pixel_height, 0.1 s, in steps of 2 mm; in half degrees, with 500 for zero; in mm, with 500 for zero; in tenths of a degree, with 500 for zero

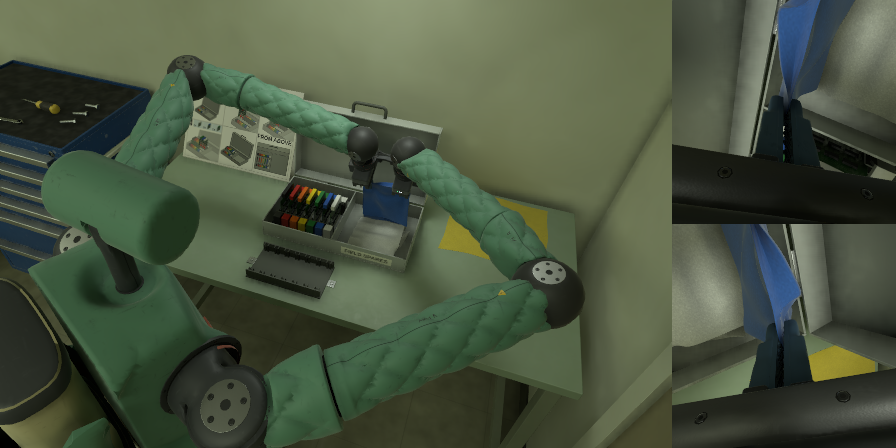R 222 837 1045, 10 90 41, 30 -42 86, 3. L 124 837 1080, 18 91 38, -30 42 -86, 4. Base. Camera 1835, 2 68 73, 100 -3 0

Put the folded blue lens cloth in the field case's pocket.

R403190495501500499497 L369182496501500500502 B500500500
